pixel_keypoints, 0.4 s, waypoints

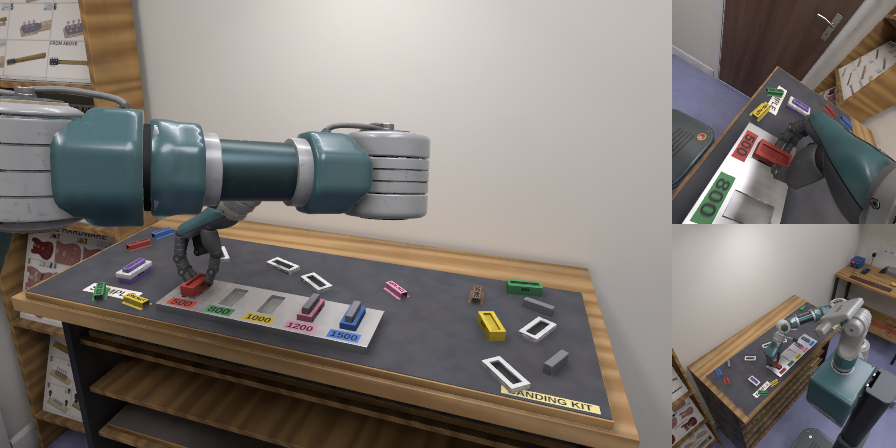R -244 91 884, -6 96 26, -94 -14 31, 22, tips 15 27 124, 24 63 126, 6 64 125, -10 42 58, -22 41 52. Base. Camera 456, 1 -93 -36

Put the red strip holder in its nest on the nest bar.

R364482507371581510358577504t501508498i498494498m500497499r500500500l500500500 B500500500
